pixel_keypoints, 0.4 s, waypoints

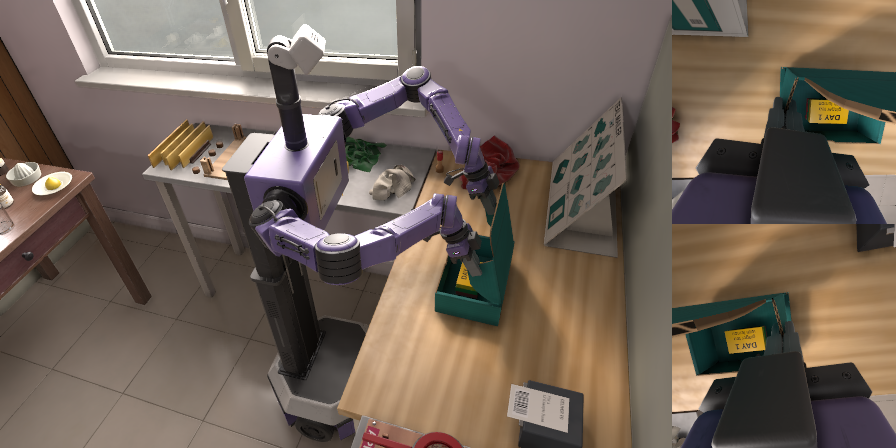R 370 120 1333, 51 73 45, -33 65 -69, 6. L 466 -45 1502, 47 76 44, -49 64 -59, 6. Base. Camera 1219, -11 -74 -66

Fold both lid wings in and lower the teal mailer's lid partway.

R605528536632569518631576523 L627443516649488510649483507 B500500500
